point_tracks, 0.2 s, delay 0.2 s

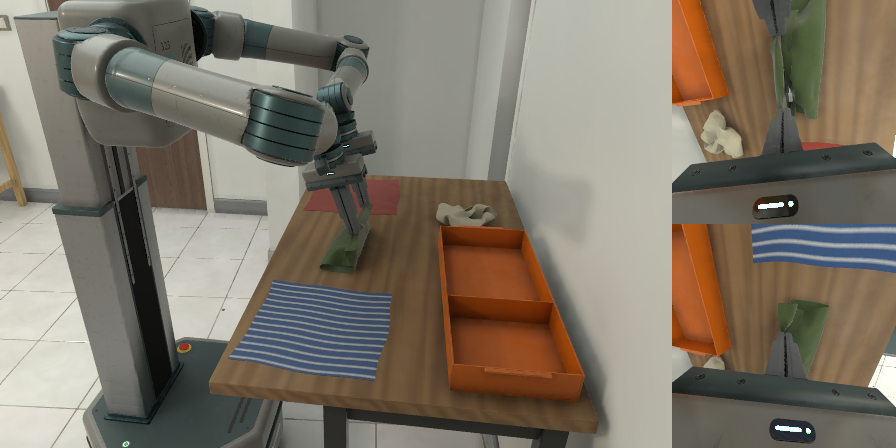R 40 8 1182, 30 84 45, -92 14 36, 2. L 70 -57 1301, 28 90 34, -94 20 27, 2. Base. Camera 625, -1 -89 -45
0: (336.6, 180.3, 1.127)
1: (356.9, 225.9, 1.178)
2: (348.0, 227.2, 1.186)
10: (349.9, 154.9, 1.260)
11: (358.9, 201.0, 1.304)
12: (367.3, 199.2, 1.298)
base: (0.000, 0.000, 0.000)

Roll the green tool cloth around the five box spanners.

0: (319.1, 186.2, 1.140)
1: (346.1, 228.7, 1.186)
2: (338.4, 230.9, 1.194)
10: (334.7, 160.4, 1.272)
11: (350.5, 204.6, 1.311)
12: (357.7, 202.1, 1.305)
